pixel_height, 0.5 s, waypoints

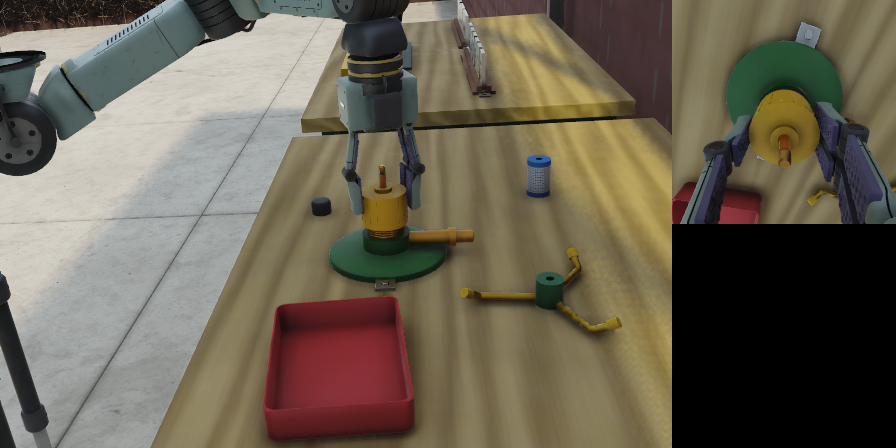R 30 347 851, 0 100 0, 97 0 23, 55. Base. Camera 431, -3 41 91, 100 8 0

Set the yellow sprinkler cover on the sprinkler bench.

R379128168501502500489 B500500500
